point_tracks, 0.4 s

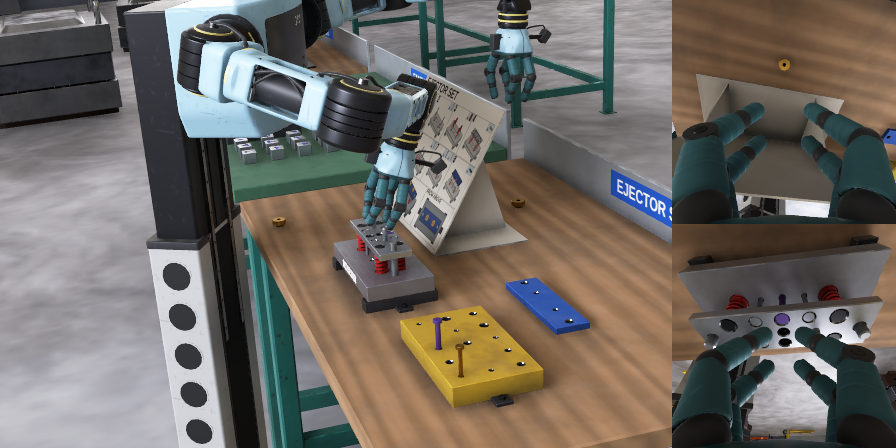R 77 -13 1715, -25 93 28, 15 32 -93, 20, tips 19 -18 131, 19 18 131, -19 18 131, -19 -18 131. L 356 -268 1990, 0 95 31, 41 28 -87, 36, tips 19 26 131, 19 -26 131, -19 -26 131, -19 26 131. Base. Camera 1521, -8 -94 -34
0: (396.7, 151.4, 1.682)
1: (376.2, 212.2, 1.734)
2: (380.6, 219.3, 1.696)
3: (0.019, -0.018, 0.131)
4: (0.019, 0.018, 0.131)
5: (-0.019, 0.018, 0.131)
6: (-0.019, -0.018, 0.131)
10: (511.3, 33.2, 1.953)
11: (516.0, 94.6, 1.966)
12: (500.7, 90.2, 2.014)
13: (0.019, 0.026, 0.131)
14: (0.019, -0.026, 0.131)
15: (-0.019, -0.026, 0.131)
16: (-0.019, 0.026, 0.131)
base: (0.000, 0.000, 0.000)

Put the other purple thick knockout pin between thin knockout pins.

0: (410.0, 154.3, 1.574)
1: (389.2, 217.1, 1.634)
2: (389.5, 225.3, 1.596)
10: (511.2, 33.2, 1.953)
11: (515.9, 94.6, 1.965)
12: (500.6, 90.2, 2.014)
13: (0.019, 0.026, 0.132)
15: (-0.019, -0.026, 0.132)
